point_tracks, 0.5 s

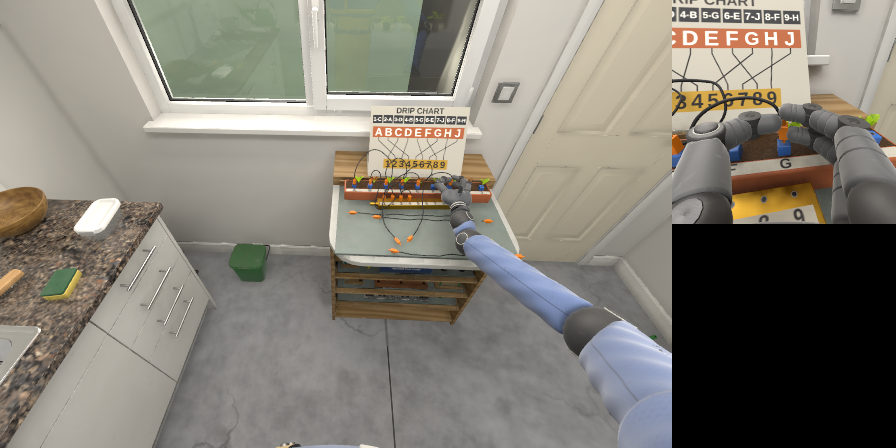R 488 -189 1214, 16 -68 72, 98 16 -7, 0, tips 0 -14 159, 15 3 160, -15 14 161. Base. Camera 1712, 0 -68 -73
0: (454.9, 195.5, 1.128)
1: (448.5, 177.7, 1.214)
2: (453.5, 178.5, 1.213)
3: (0.000, -0.014, 0.159)
4: (0.015, 0.003, 0.160)
5: (-0.015, 0.014, 0.161)
base: (0.000, 0.000, 0.000)

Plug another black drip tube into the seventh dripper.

0: (453.9, 198.3, 1.138)
1: (447.7, 180.5, 1.224)
2: (452.4, 181.3, 1.223)
3: (0.000, 0.008, 0.143)
4: (0.015, -0.013, 0.149)
5: (-0.015, -0.006, 0.149)
